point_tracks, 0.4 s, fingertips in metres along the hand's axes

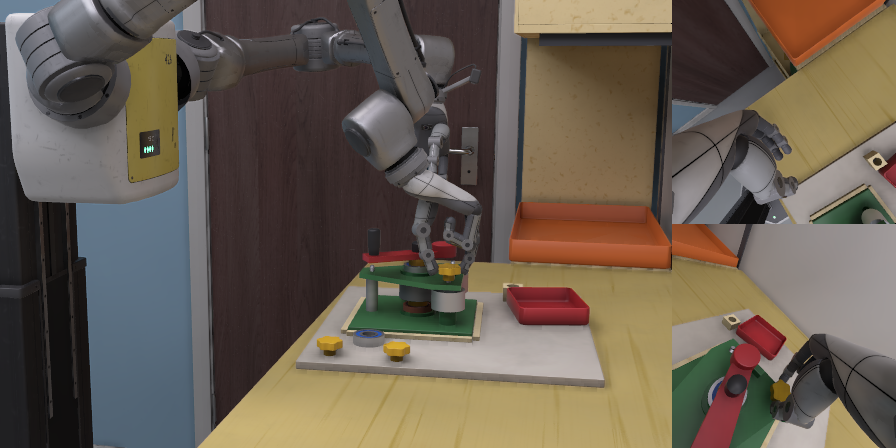R 167 59 1357, 2 98 17, 100 -3 5, 18, tips 14 26 134, 17 71 136, 7 49 67, -11 47 60. L 178 -80 1694, -13 82 -56, -13 -58 -81, 34, tips 15 -26 134, 26 -76 136, 7 -75 135, -11 -43 72. Base. Camera 411, 0 -98 -18
0: (449.4, 182.0, 1.336)
1: (436.4, 263.9, 1.356)
2: (462.1, 263.1, 1.358)
3 thumb: (0.014, 0.026, 0.134)
4 index: (0.017, 0.071, 0.136)
5 middle: (0.007, 0.049, 0.067)
6 ring: (-0.011, 0.047, 0.060)
10: (437.4, 128.8, 1.761)
11: (432.2, 169.7, 1.672)
12: (433.6, 187.8, 1.716)
13 thumb: (0.015, -0.026, 0.134)
14 index: (0.026, -0.076, 0.136)
15 middle: (0.007, -0.075, 0.135)
16 ring: (-0.011, -0.043, 0.072)
base: (0.000, 0.000, 0.000)

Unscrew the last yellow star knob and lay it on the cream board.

0: (448.5, 179.9, 1.337)
1: (433.9, 261.2, 1.362)
2: (463.6, 262.0, 1.352)
3 thumb: (0.014, 0.021, 0.134)
4 index: (0.017, 0.077, 0.136)
5 middle: (0.007, 0.048, 0.069)
6 ring: (-0.011, 0.046, 0.062)
10: (437.4, 128.7, 1.761)
11: (432.2, 169.6, 1.672)
12: (433.5, 187.8, 1.715)
14 index: (0.026, -0.075, 0.136)
15 middle: (0.007, -0.076, 0.135)
16 ring: (-0.012, -0.043, 0.071)
